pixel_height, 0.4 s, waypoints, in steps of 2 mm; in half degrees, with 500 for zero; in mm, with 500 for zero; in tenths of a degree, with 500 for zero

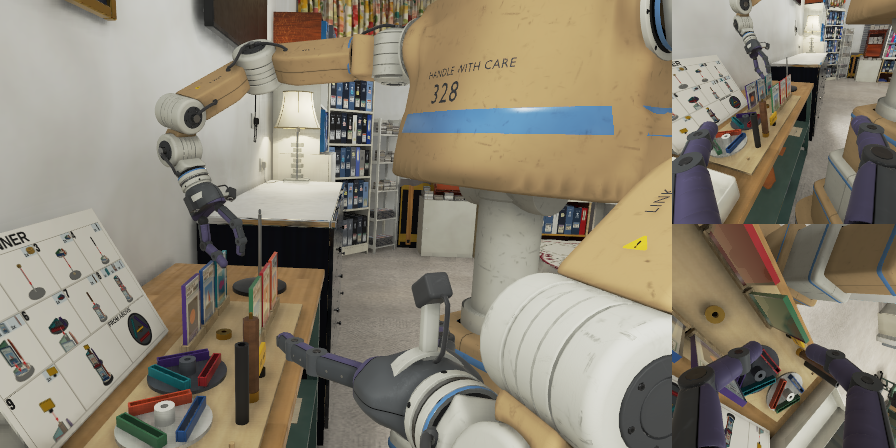R -198 230 884, 48 84 -27, 67 -55 -50, 42, tips 0 -30 146, 0 29 146. L 32 183 419, -29 7 95, 96 -1 29, 126, tips 0 75 146, 0 -74 147. Base. Camera 1223, 1 18 98, 100 -3 0

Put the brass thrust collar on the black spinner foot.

R226253496505437536501t500500500i500500500 L364334519500500500500 B501500500
